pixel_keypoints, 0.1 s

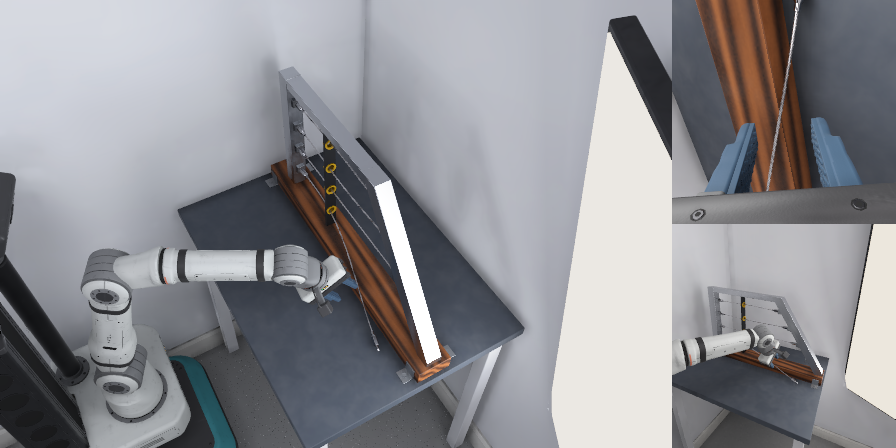R 19 152 1452, 50 31 81, -75 61 23, 40. Base. Camera 1322, -1 -64 -77

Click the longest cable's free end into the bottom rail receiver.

R492606477527615480506637479 B500500500
